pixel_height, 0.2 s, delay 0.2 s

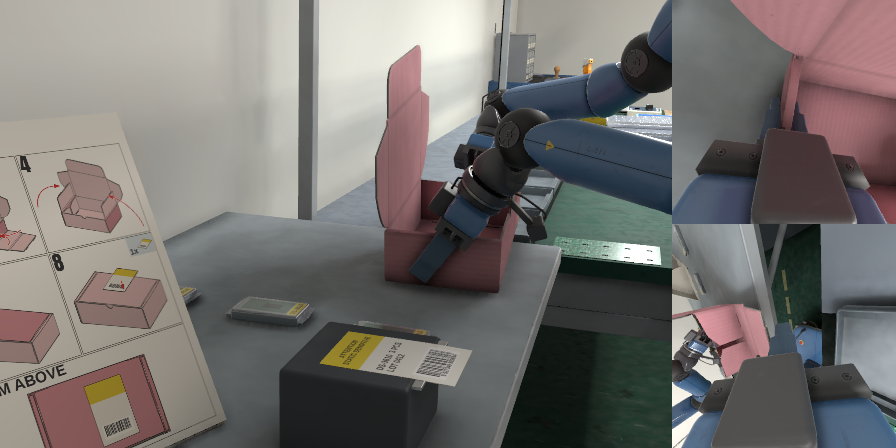R 231 326 1422, -41 69 -60, 21 71 67, 0. L 125 331 1057, -49 83 27, 29 -13 95, 13. Base. Camera 358, 0 25 97, 100 -2 0

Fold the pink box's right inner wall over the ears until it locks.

R461187065492500503540 L422267023489500507496
